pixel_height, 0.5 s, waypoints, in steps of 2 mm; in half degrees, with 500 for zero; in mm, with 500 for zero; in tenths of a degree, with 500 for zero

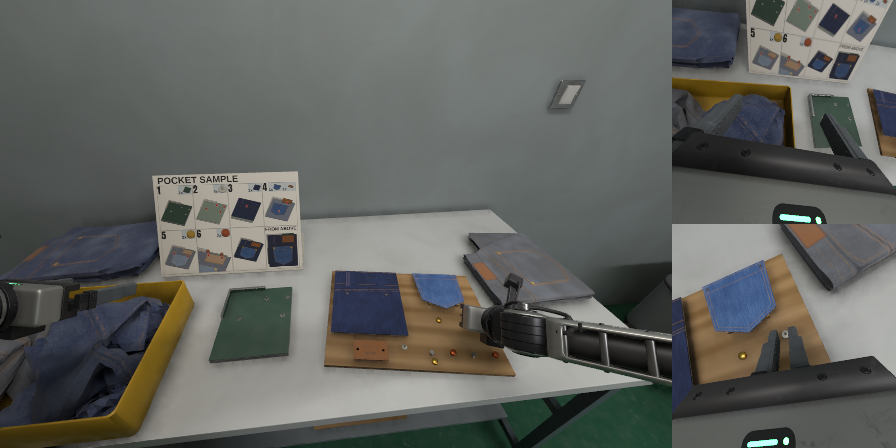R 330 517 368, 15 74 66, 97 0 -23, 14. L -416 335 295, 7 61 79, 100 0 -8, 110. Base. Camera 1361, 0 57 82, 100 0 0

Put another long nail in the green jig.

R470314414500500500501 L094286513 B500500500
